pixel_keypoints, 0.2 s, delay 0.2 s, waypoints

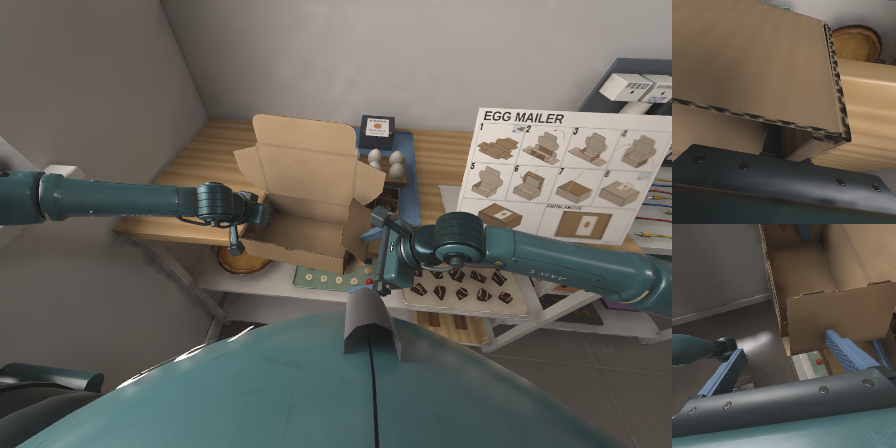R 53 79 504, -57 28 77, 24 -84 48, 110. L -194 -18 652, 13 10 99, -97 -18 15, 9. Base. Head 6 50. Camera 1357, 0 -64 -77

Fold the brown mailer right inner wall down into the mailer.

R552525503504595502518506510 L404482508424491506431493508 B500500500 E503499
